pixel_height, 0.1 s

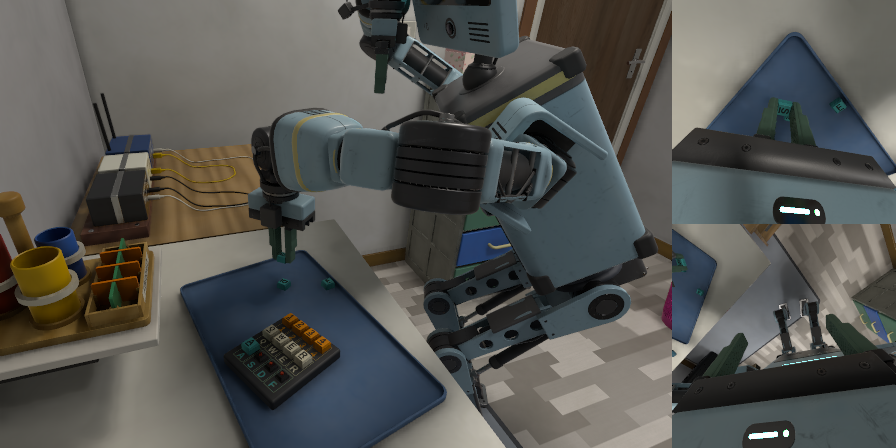R 99 142 891, 0 100 0, 14 0 99, 110. L -89 414 634, 0 100 -1, 91 0 -42, 18. Base. Camera 467, 1 48 88, 100 -2 0

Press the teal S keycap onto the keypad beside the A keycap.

R380081325 L278262063500472500491 B500500500
